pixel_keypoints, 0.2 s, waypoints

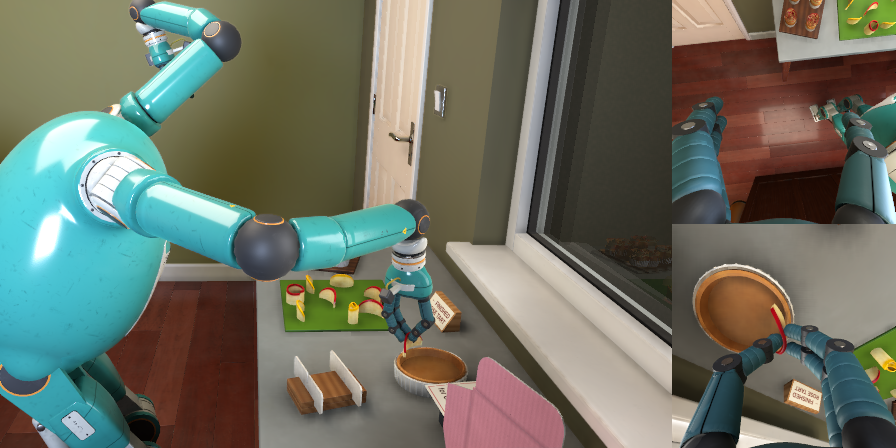R 137 204 1213, 5 90 42, -82 -21 54, 1, tips 0 -9 146, 12 8 147, -12 8 147. L -421 -340 1731, 33 90 28, -3 30 -95, 126, tips 0 75 145, 12 -74 147, -12 -74 147. Base. Camera 634, 5 -95 -30

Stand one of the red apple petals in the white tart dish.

R571579499575662500568658498t500502499i500499499m500499499 L326245500 B500500500
